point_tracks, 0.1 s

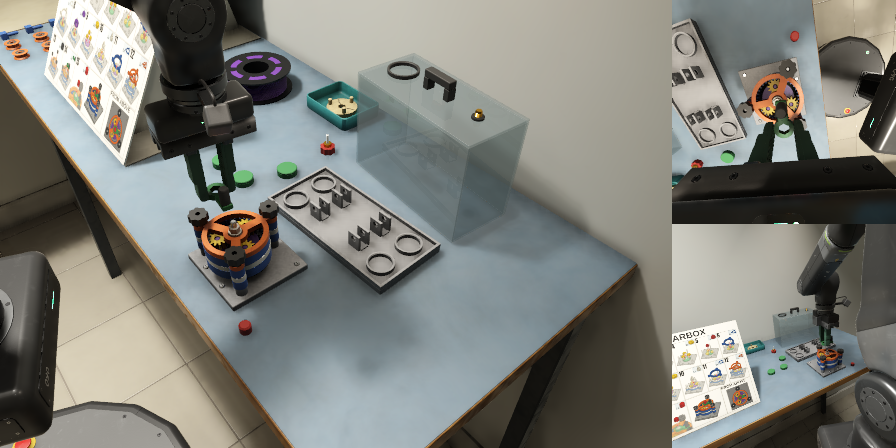R -151 -48 689, 1 73 68, -86 35 -37, 25. Base. Camera 567, -1 -73 -68
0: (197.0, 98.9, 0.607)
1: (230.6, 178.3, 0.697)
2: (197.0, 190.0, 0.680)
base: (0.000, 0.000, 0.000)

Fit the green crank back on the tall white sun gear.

0: (210.9, 108.8, 0.604)
1: (234.0, 191.0, 0.688)
2: (218.9, 196.3, 0.681)
